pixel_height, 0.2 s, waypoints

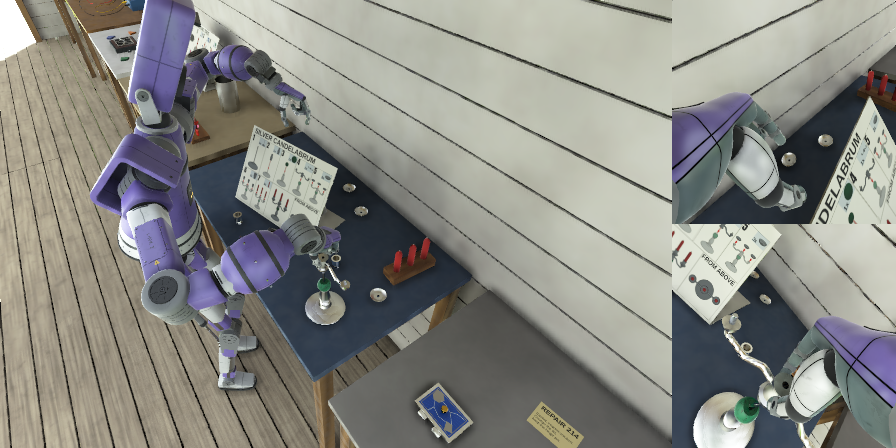R -41 804 698, 1 100 0, 49 -1 87, 14, tips 15 26 124, 15 64 125, 6 45 63, -10 43 55. L -142 703 1237, 7 94 -33, -99 1 -17, 37, tips 15 -11 124, 15 -82 125, 6 -44 74, -10 -40 66. Base. Camera 1035, -1 70 72, 100 1 0

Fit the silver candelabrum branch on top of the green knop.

R322259225500500500487t501517495i503484495m500500500r500499501 L296121332t500500500i500500500m500500500r500499499 B500500500
